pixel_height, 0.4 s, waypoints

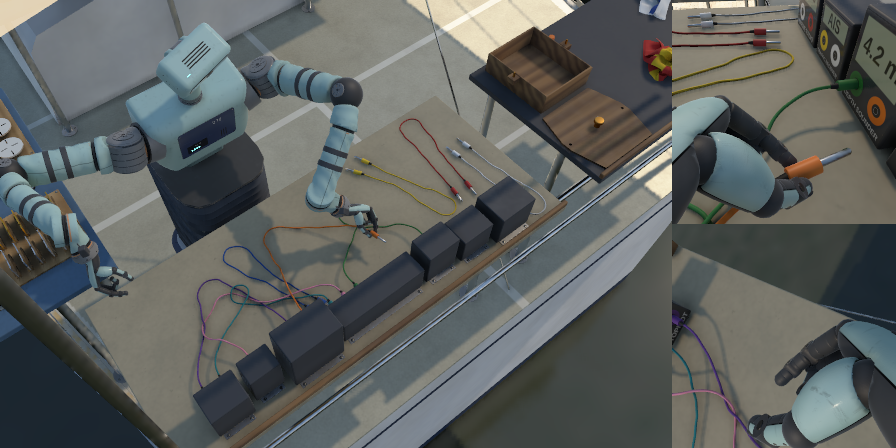R -575 1409 731, 87 50 -5, -44 71 -55, 18, tips 13 18 105, 13 61 105, 5 37 62. L 54 1560 970, 40 73 -56, -69 -17 -70, 3, tips 13 -29 104, 13 -52 105, 5 -37 54. Base. Camera 1628, -3 84 54, 100 3 0

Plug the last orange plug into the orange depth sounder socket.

R126285219500500500501t500500500i500500500m500500500 L379223074477506523497t500497500i501503499m500500501 B500500500
